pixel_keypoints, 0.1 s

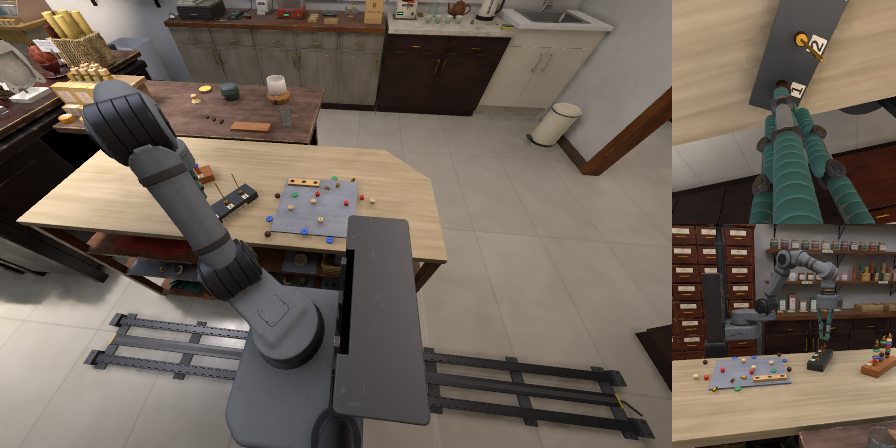R -449 -81 743, 0 59 81, 91 -33 24, 23. Camera 661, 0 -59 -81

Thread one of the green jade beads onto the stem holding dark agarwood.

R349429527363471526374466522
